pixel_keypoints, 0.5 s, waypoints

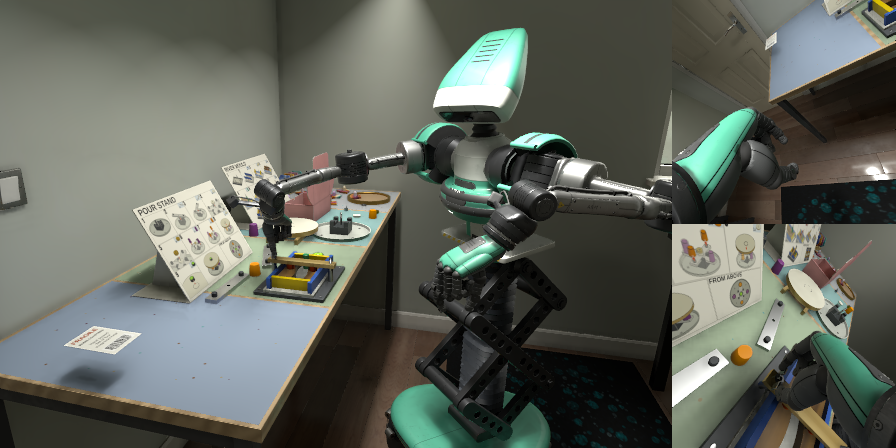R -184 77 1328, 1 96 29, 1 -29 96, 11, tips 8 28 124, 17 65 125, 6 44 75, -10 40 66, -21 39 59. L 213 143 810, 0 95 30, 100 -1 5, 19, tips 15 -23 124, 15 -71 126, 6 -43 74, -10 -40 66, -21 -39 59. Base. Camera 546, 0 -96 -29

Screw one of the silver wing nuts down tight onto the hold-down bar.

R434479500437540504437536496t507513497i500489497m500500494r500500495l501501495 L624523500631617500606618500t500500500i500500500m500500500r500500500l500500500 B500500500
